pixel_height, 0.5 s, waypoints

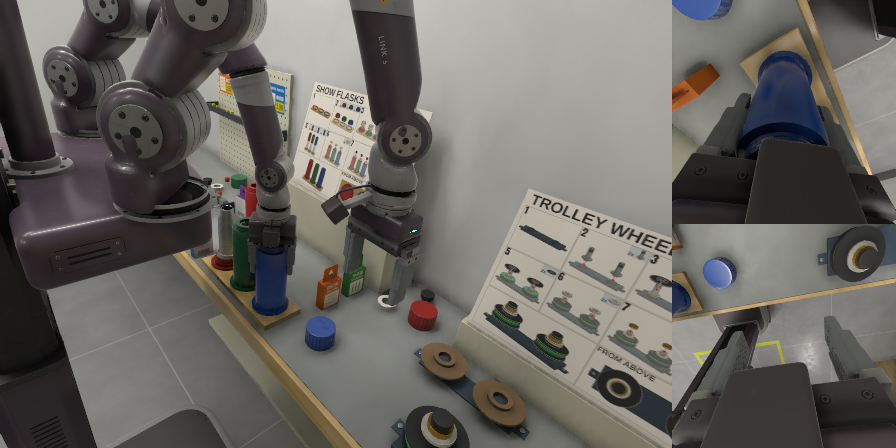R 91 325 459, -1 100 1, 67 1 -74, 84. L -94 475 684, 0 100 0, -100 0 -4, 70. Base. Camera 598, 5 46 89, 99 -10 0

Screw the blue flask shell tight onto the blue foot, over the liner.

R373278272500500500500 L271265122500508500514 B500500500
